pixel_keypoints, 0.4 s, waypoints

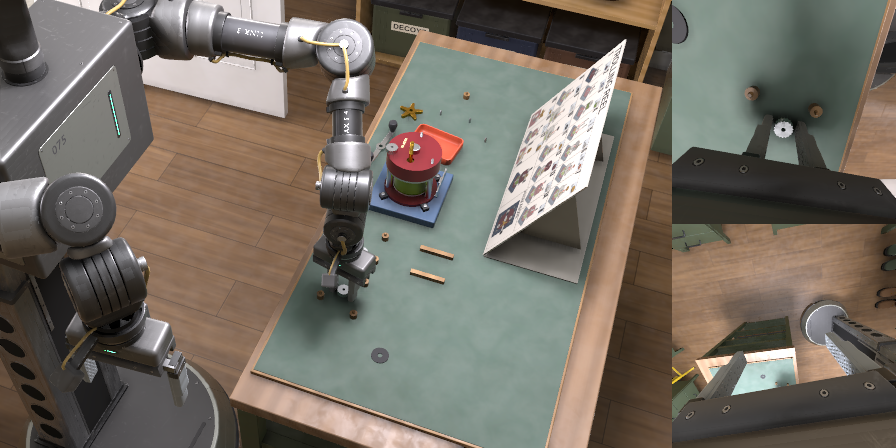R -247 195 1096, -2 66 76, -96 -22 17, 110. L 14 127 1732, -1 65 76, -84 -42 34, 32. Base. Camera 1418, 2 -65 -76

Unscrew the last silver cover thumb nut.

R282652500 L507535497494583498519603497 B500500500
